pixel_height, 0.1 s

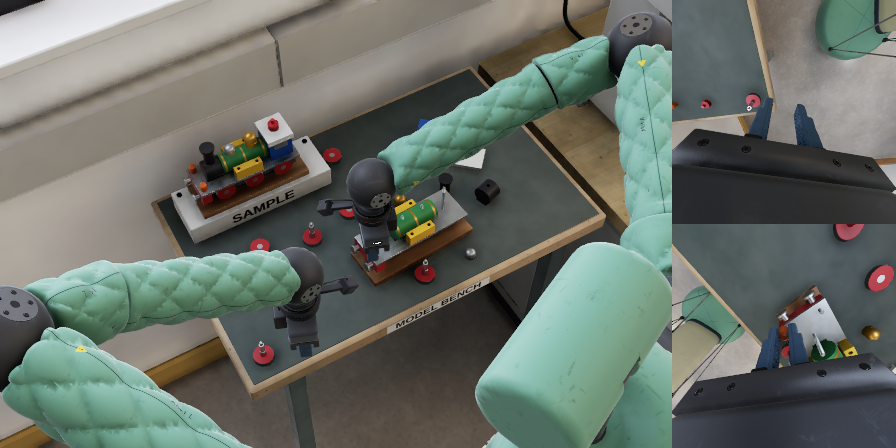R 11 1447 980, -1 100 0, -15 0 99, 13. L -109 1379 752, 0 100 1, 12 1 -99, 31. Base. Camera 1552, -3 81 59, 100 4 0

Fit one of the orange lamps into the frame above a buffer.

R376245108500494500494 L304339173 B500500500
